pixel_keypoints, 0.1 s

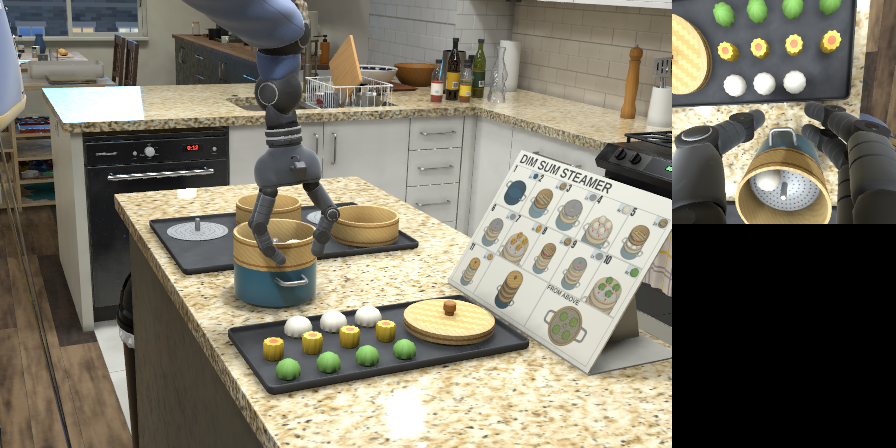R -66 41 1370, 11 97 21, -96 16 -25, 46, tips 0 -35 177, 15 34 178, -15 34 178. Base. Camera 583, 3 -96 -29

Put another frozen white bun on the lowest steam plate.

R459456482483558483441563489t500500500i500500500m500500500 B500500500
